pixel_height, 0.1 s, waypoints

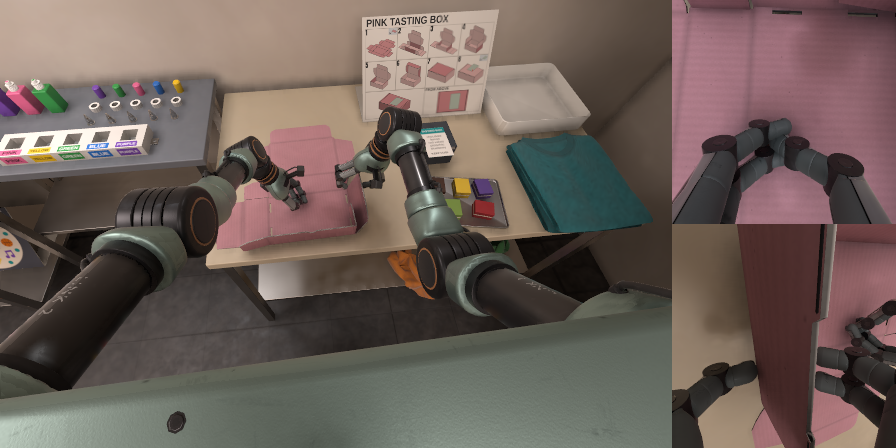R 48 672 501, -36 93 4, -92 -35 -15, 44, tips 0 -30 132, 12 31 130, -12 31 131. L -101 733 488, 43 90 7, 12 2 -99, 0, tips 0 -4 140, 12 -2 144, -12 5 137. Base. Camera 748, 0 87 49, 100 0 0

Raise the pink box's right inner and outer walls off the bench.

R365173126494511502503t500498498i500500500m500500500 L300206005498500499501t500482488i500517491m500508500 B500500500
